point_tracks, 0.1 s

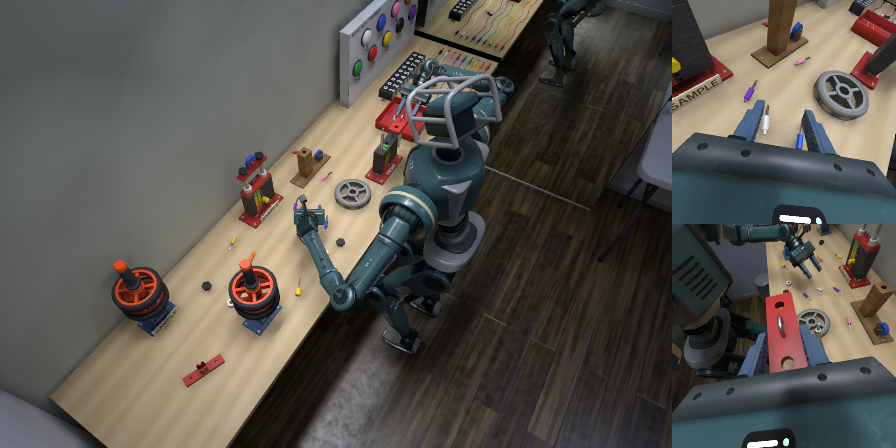R 262 -411 1775, -46 89 1, -84 -44 31, 44. L -95 -61 1789, 2 -36 93, 100 0 -2, 53. Base. Camera 1521, -1 -59 -81
0: (417.8, 87.7, 1.774)
1: (410.9, 118.8, 1.765)
2: (396.1, 112.7, 1.785)
10: (308.1, 218.2, 1.677)
11: (319.7, 207.2, 1.788)
12: (300.8, 207.2, 1.789)
base: (0.000, 0.000, 0.000)

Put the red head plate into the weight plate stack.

0: (420.7, 86.1, 1.787)
1: (412.8, 116.4, 1.779)
2: (400.3, 111.3, 1.796)
10: (308.1, 218.2, 1.677)
11: (319.7, 207.2, 1.788)
12: (300.8, 207.3, 1.789)
